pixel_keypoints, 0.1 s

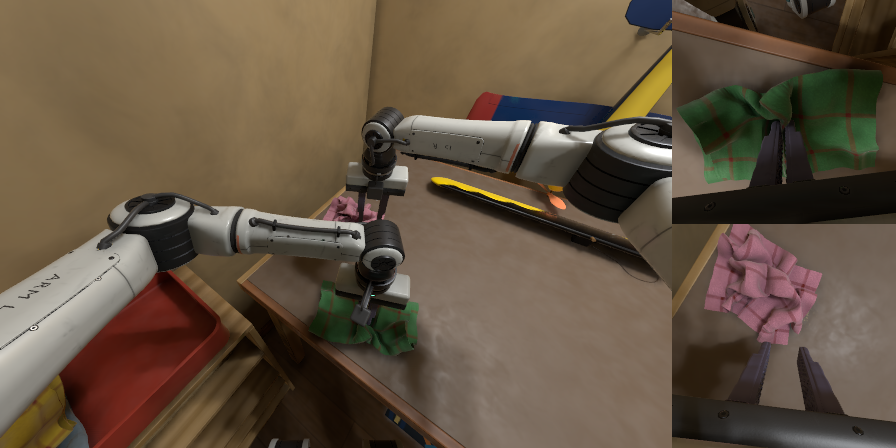R 93 -18 609, 3 57 82, 99 11 -12, 37. L 66 214 516, 0 71 71, -97 -16 16, 5. Base. Head 0 45. Camera 1310, 0 -71 -71

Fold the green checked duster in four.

R538442501 L534591462521629469535634467 E501500
